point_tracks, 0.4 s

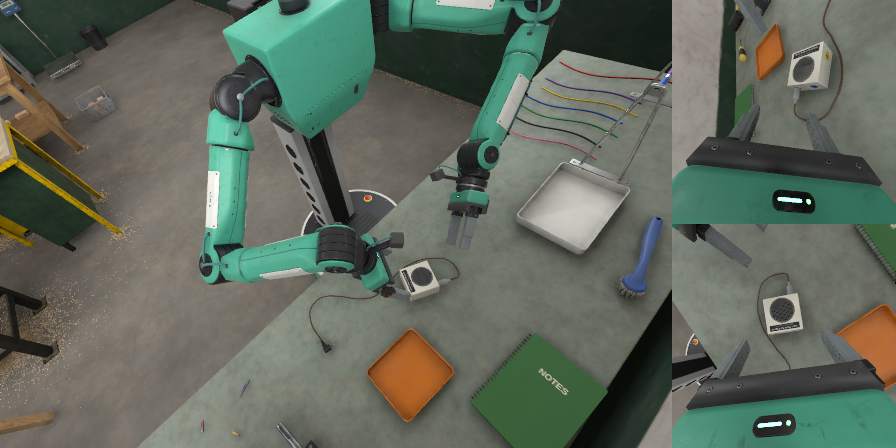R 136 111 717, 64 32 70, 25 77 -59, 106. L 292 43 747, -21 98 5, -1 -5 100, 70. Camera 1646, -21 -55 -81
0: (363.8, 259.0, 0.634)
1: (384.6, 249.0, 0.754)
2: (404.5, 296.3, 0.681)
10: (468.2, 191.8, 0.741)
11: (449.9, 239.1, 0.791)
12: (464.7, 243.3, 0.702)

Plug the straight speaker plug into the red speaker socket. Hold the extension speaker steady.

done
